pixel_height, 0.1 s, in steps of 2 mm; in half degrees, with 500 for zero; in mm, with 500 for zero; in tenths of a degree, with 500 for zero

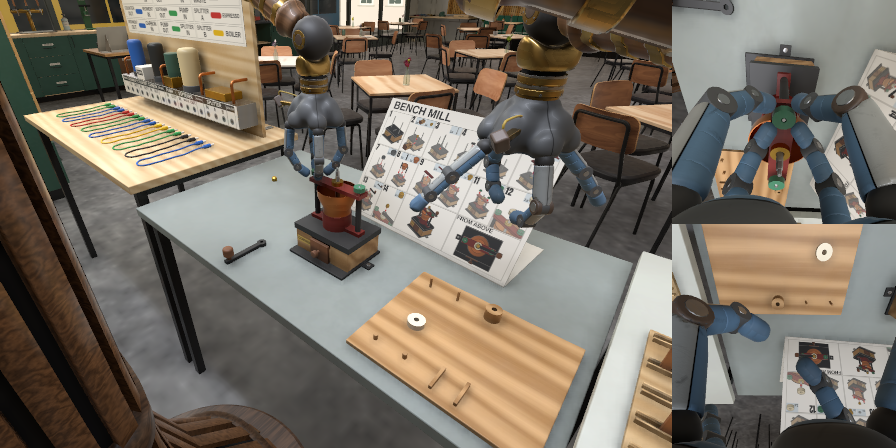R 272 295 524, 0 100 0, -6 0 100, 46, tips 0 -33 163, 146 0 158, 0 33 163, -146 0 158. L -47 354 838, 0 100 0, -14 0 99, 31, tips 0 25 179, 25 0 178, 0 -26 179, -25 0 179. Base. Camera 1343, 0 52 85, 100 0 0

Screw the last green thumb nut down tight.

R505210524500500500501t500500500i500500500m500500500r501500501 L316168494500452500499t500500500i500500500m500500500r501500500 B500500500
